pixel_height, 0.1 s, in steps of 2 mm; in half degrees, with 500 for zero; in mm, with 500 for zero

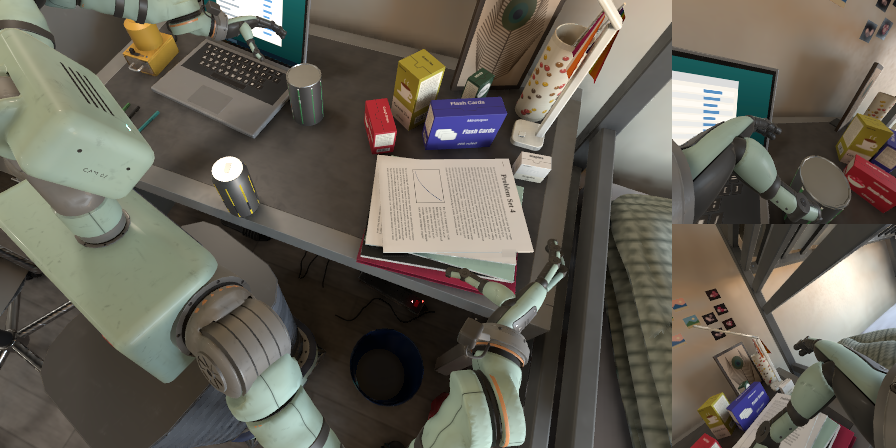R 213 472 204, -18 25 95, 97 -13 22, 81, tips 13 -31 89, 18 110 90, 3 111 91. L -166 586 805, 75 54 -37, -40 -8 -91, 81, tips 13 15 100, 18 -95 100, 3 -96 100. Camera 1645, -2 88 47, 100 2 0

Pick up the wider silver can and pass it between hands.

R496252586t500500500i500500500m500500500 L271056509505512498500t500505498i500495498m500497499
